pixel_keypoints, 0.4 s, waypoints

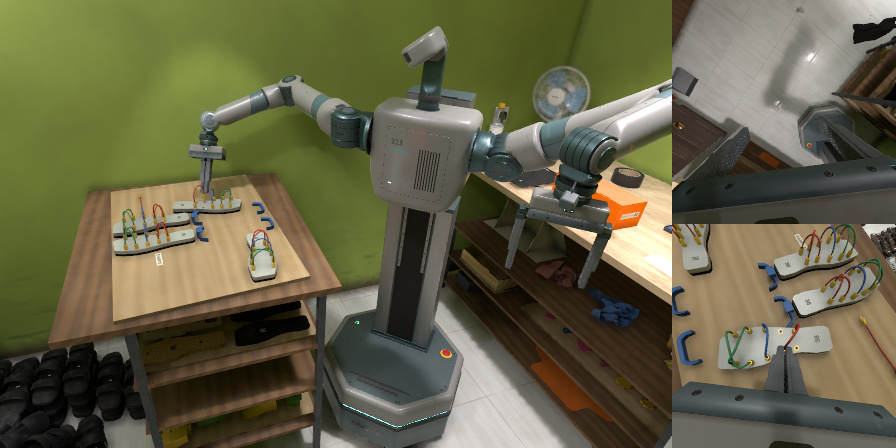R -499 -130 1662, -9 100 3, -99 -9 9, 2. L 427 95 891, -4 86 51, -91 -25 34, 128. Base. Camera 833, 4 -86 -51

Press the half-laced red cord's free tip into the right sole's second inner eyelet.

R371402501371449502368449501 L725493499 B500500500
